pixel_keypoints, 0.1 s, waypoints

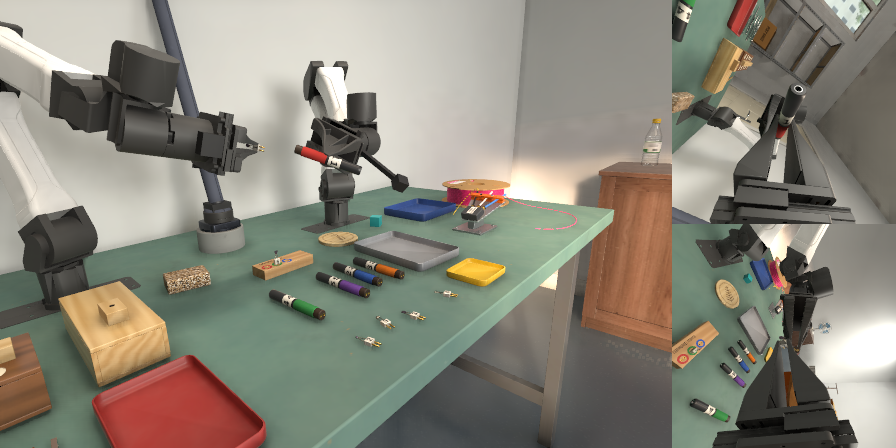R -137 -124 605, 75 2 66, 21 -95 -22, 10. L -12 -105 609, -58 22 -78, 30 -84 -46, 15. Camera 260, -4 -96 -26

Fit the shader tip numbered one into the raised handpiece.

R336364507412389507413370510 L530393494491387500487409492
